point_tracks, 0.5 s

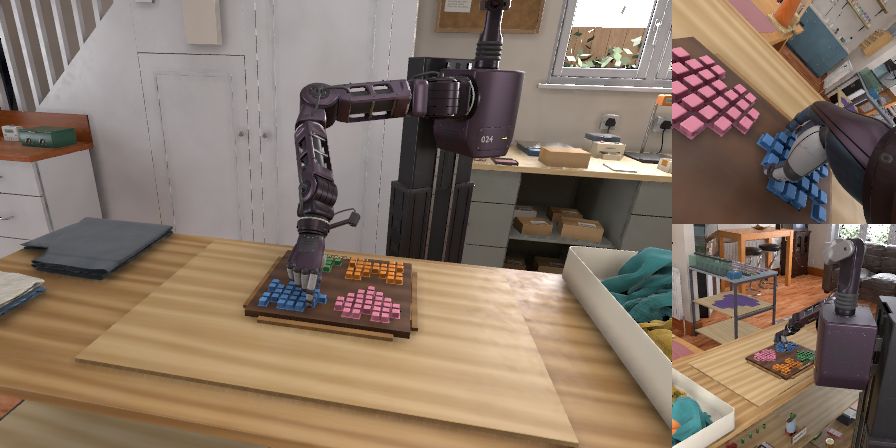R -45 138 769, -2 93 36, -19 35 -92, 30, tips 13 9 105, 12 66 105, 5 38 53, -9 35 47, -18 35 43. Base. Camera 444, 3 -93 -36
0: (312.0, 237.0, 0.726)
1: (315.1, 287.1, 0.792)
2: (309.0, 300.3, 0.747)
3: (0.013, 0.009, 0.105)
4: (0.012, 0.066, 0.105)
5: (0.005, 0.038, 0.053)
6: (-0.009, 0.035, 0.047)
7: (-0.018, 0.035, 0.043)
base: (0.000, 0.000, 0.000)

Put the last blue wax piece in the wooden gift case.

0: (311.9, 232.3, 0.722)
1: (316.7, 279.7, 0.801)
2: (307.3, 299.7, 0.731)
3: (0.013, -0.012, 0.103)
4: (0.012, 0.090, 0.104)
5: (0.005, 0.038, 0.058)
6: (-0.009, 0.034, 0.051)
7: (-0.017, 0.033, 0.047)
